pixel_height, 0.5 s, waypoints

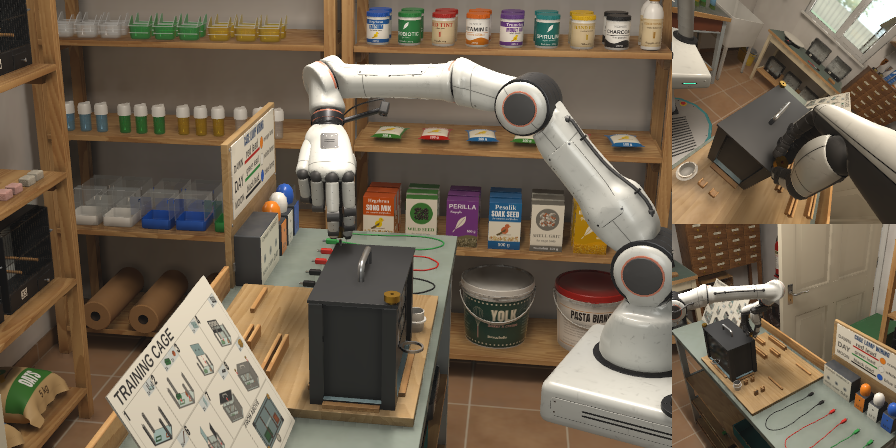R 5 633 1833, 1 100 -1, 0 -1 -100, 14, tips 22 50 175, 34 84 178, 7 86 177, -15 61 80, -31 59 72. Base. Camera 889, 0 32 95, 100 1 0

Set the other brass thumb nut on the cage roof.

R340229249501500501486t503534485i496481492m500482492r500500500l501500500
